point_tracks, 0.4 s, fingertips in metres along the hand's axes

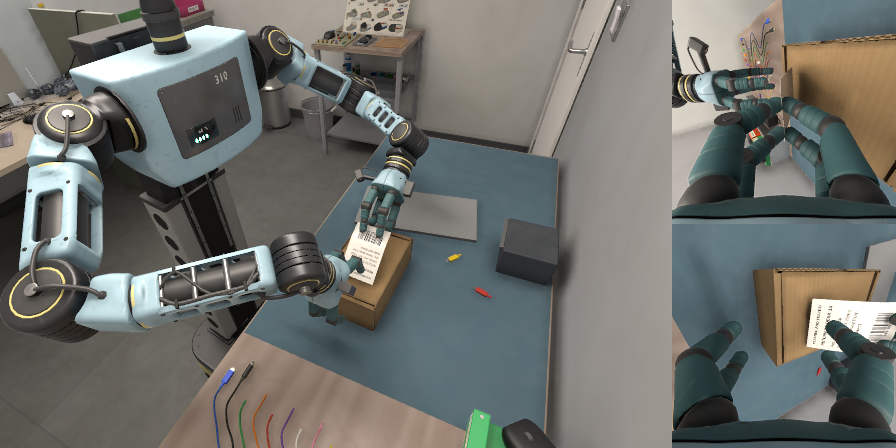R 11 127 683, 28 34 90, 38 -90 22, 84, tips 19 -50 131, 19 50 131, -19 50 131, -19 -50 131. L 77 13 746, -38 90 -21, 34 35 87, 0, tips 19 4 131, 19 -8 131, -19 -5 131, -19 7 130. Base. Camera 1467, -6 -74 -67
0: (320.5, 276.7, 0.575)
1: (330.1, 315.3, 0.671)
2: (350.7, 264.3, 0.694)
3 thumb: (0.019, -0.050, 0.131)
4 index: (0.019, 0.050, 0.131)
5 middle: (-0.019, 0.050, 0.131)
6 ring: (-0.019, -0.050, 0.131)
10: (392.2, 179.0, 0.772)
11: (373.2, 230.7, 0.755)
12: (370.8, 227.4, 0.738)
13 thumb: (0.019, 0.004, 0.131)
14 index: (0.019, -0.008, 0.131)
15 middle: (-0.019, -0.005, 0.131)
16 ring: (-0.019, 0.007, 0.130)
base: (0.000, 0.000, 0.000)

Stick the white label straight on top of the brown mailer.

0: (329.2, 281.7, 0.621)
1: (337.6, 316.2, 0.719)
2: (356.8, 268.4, 0.739)
5 middle: (-0.019, 0.051, 0.130)
6 ring: (-0.019, -0.051, 0.131)
10: (393.3, 187.5, 0.800)
11: (375.7, 237.9, 0.787)
12: (373.3, 235.2, 0.769)
13 thumb: (0.018, -0.007, 0.126)
14 index: (0.019, 0.008, 0.123)
15 middle: (-0.019, 0.011, 0.124)
16 ring: (-0.019, -0.007, 0.123)
